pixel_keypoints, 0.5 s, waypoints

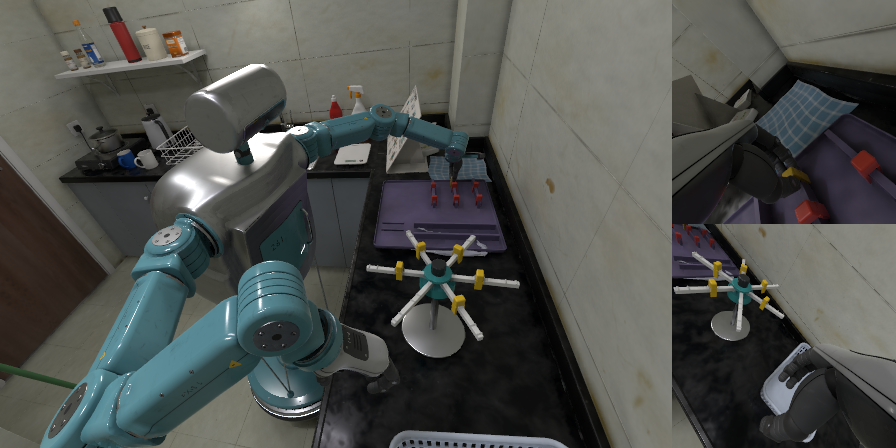R 19 223 448, -12 75 65, 99 6 12, 52, tips 15 14 124, 21 80 125, 4 80 125. L 483 -192 1273, 14 78 61, -20 63 -75, 10, tips 15 -33 124, 24 -58 126, 6 -59 125. Base. Camera 766, -14 -77 -62

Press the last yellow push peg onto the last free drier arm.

R526664499486729500538729500t500499500i500500500m500500500 L619386495616428500616425492t501492498i499506499m500505498 B500501500
